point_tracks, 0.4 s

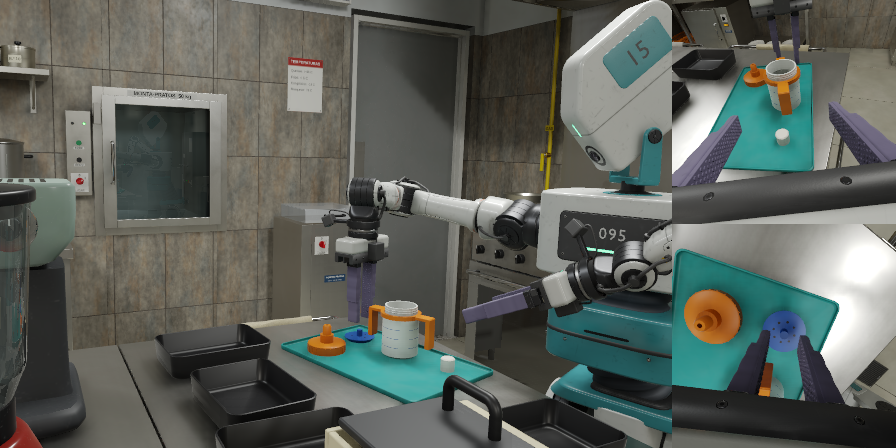R 52 191 1271, -3 99 13, 62 -8 78, 36. L 268 150 1068, -72 33 61, 62 -8 78, 112. Base. Camera 407, 3 -99 -13
0: (361.3, 257.4, 1.256)
1: (351.6, 315.7, 1.250)
2: (367.1, 310.5, 1.293)
10: (548.5, 289.5, 0.994)
11: (500.6, 300.5, 1.119)
12: (468.8, 314.7, 1.016)
base: (0.000, 0.000, 0.000)

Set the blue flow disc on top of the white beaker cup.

0: (360.5, 271.8, 1.260)
1: (350.8, 330.0, 1.254)
2: (366.3, 324.3, 1.297)
10: (548.5, 289.4, 0.994)
11: (500.6, 300.5, 1.119)
12: (468.8, 314.7, 1.016)
